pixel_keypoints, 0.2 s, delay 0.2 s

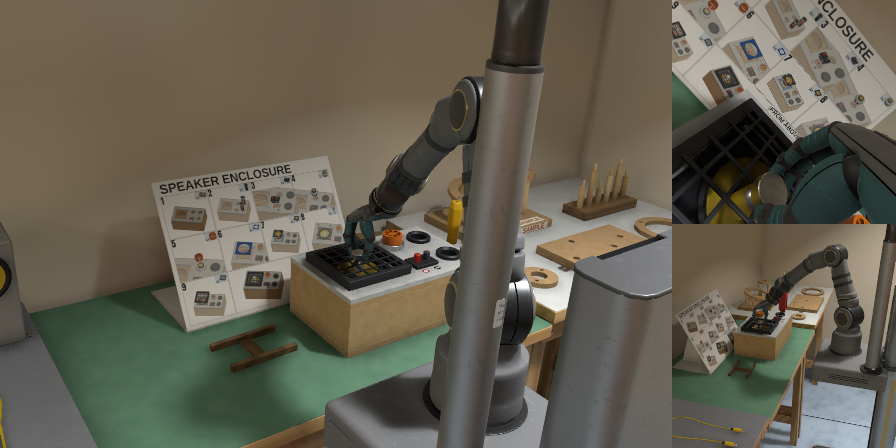R 45 55 1367, -5 93 37, -59 -32 74, 22, tips 13 19 104, 19 55 105, 6 53 105. Base. Camera 729, 5 -92 -38

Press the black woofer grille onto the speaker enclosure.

R525450498525539503517532494t500523493i499488496m498489495 B500500500
